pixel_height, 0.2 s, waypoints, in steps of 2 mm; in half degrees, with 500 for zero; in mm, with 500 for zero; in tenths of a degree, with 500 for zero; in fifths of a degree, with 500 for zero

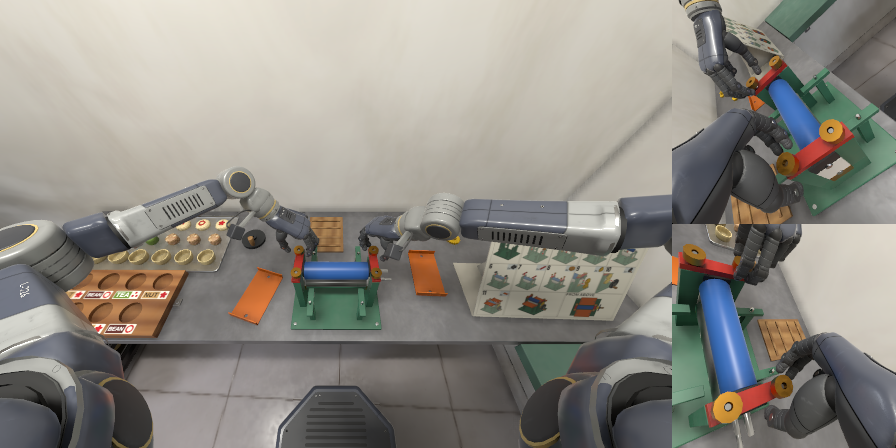R 107 507 353, 0 100 -1, -71 1 71, 40, tips 15 19 124, 24 75 125, 6 74 125, -10 40 66, -22 40 59. L -104 506 358, -1 100 0, -100 -1 9, 41, tips 15 -19 125, 24 -74 125, 6 -75 126, -10 -41 65, -22 -39 59. Base. Head 0 48. Camera 1528, 0 75 67, 100 0 0

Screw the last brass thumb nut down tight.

R374249510500473500499t501500500i500500500m500500500r500500500l500500500 L297249511500473500499t500500500i500500500m500499500r500501500l500500500 B500500500
